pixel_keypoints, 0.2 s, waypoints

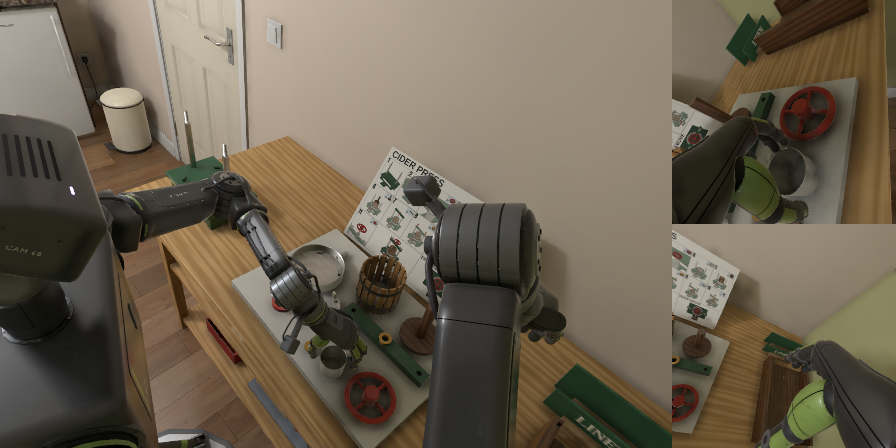R 175 129 477, -12 73 67, 90 -21 39, 96, tips 15 -12 123, 21 106 124, 4 106 125, -13 107 122, -28 104 102. L -5 288 865, -12 73 68, -98 -17 1, 71, tips 15 -4 124, 24 -90 125, 6 -90 125, -10 -40 66, -21 -39 60. Base. Camera 856, 12 -73 -67

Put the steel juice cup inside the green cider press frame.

R688559500606682500680637500 L504653506476694505517705505t500500500i500500500m500500500r500500500l500500500 B500500500
